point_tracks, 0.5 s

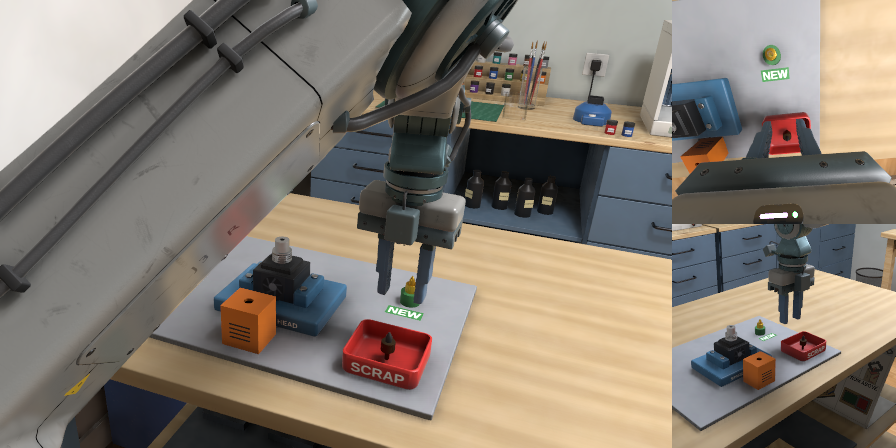R 79 75 702, -6 91 41, 92 20 -33, 34. Camera 1239, 4 -91 -41
0: (412.2, 192.6, 0.653)
1: (379.9, 280.6, 0.711)
2: (423.2, 291.4, 0.693)

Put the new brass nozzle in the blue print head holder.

0: (428.0, 172.1, 0.744)
1: (398.9, 251.1, 0.803)
2: (436.9, 261.0, 0.782)
